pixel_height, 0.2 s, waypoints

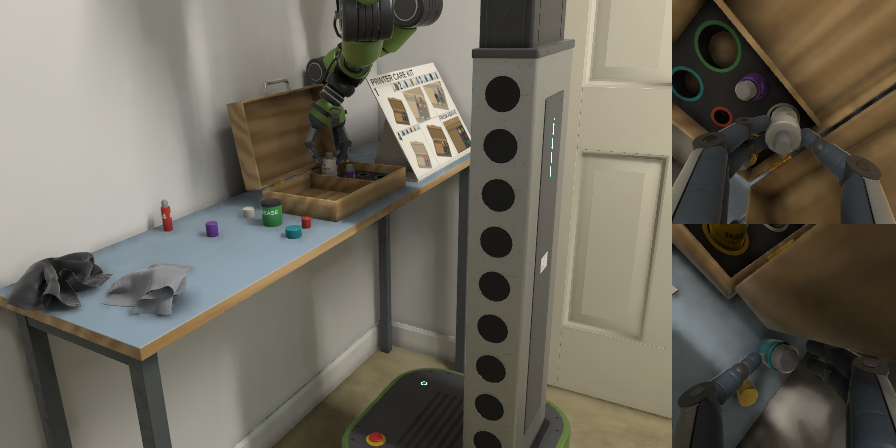R -72 388 1719, -39 84 -37, -82 -50 -28, 48, tips 0 -33 146, 12 32 147, -12 32 147. L -34 367 1549, 0 100 0, -98 0 -20, 29, tips 0 24 145, 12 -22 147, -12 -22 147. Base. Camera 443, -1 33 94, 100 4 0

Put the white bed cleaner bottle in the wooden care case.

R316158040500500500501t500500500i500500500m500500500 L329162066500500500485t500488497i500511497m500510497 B500500500
